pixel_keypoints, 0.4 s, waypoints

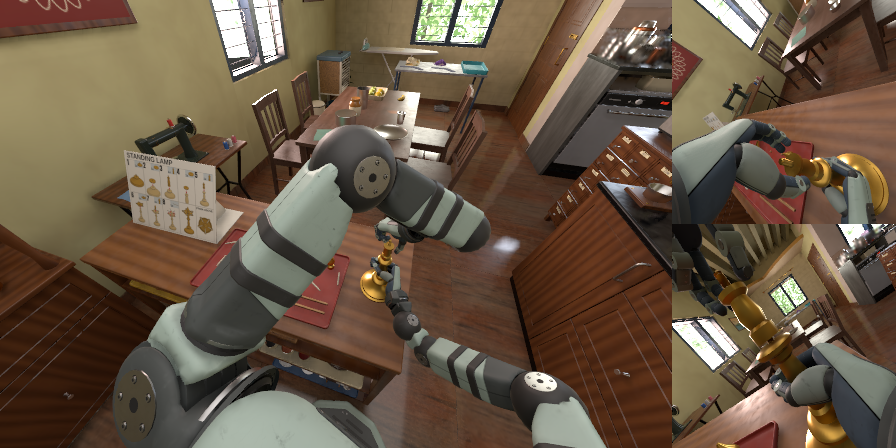R 118 119 704, -74 -47 48, 67 -55 50, 0, tips 13 40 102, 18 43 105, 4 37 103, -10 38 102. L 145 52 607, -1 69 73, 57 60 -56, 44, tips 13 -11 105, 20 -67 105, 6 -68 105, -9 -34 56. Base. Head 33 46. Camera 1548, 0 -69 -72

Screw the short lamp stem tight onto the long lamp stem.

R570591501534560501538554501t503511495i498482491m500498499r500500500 L561482500559540504545520497t500499500i500500500m500501500r500500499 B500500500
